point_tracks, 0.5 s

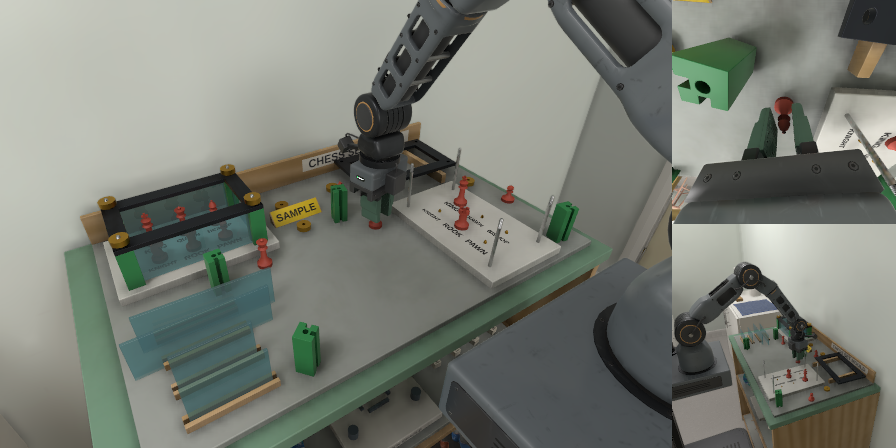R 76 -26 798, 0 81 58, 70 -42 57, 22. Base. Camera 495, -1 -81 -58
0: (379.2, 150.1, 0.728)
1: (368.2, 213.3, 0.786)
2: (382.8, 204.4, 0.810)
base: (0.000, 0.000, 0.000)

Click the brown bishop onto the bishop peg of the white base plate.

0: (379.3, 146.9, 0.724)
1: (372.2, 208.3, 0.789)
2: (379.2, 204.0, 0.800)
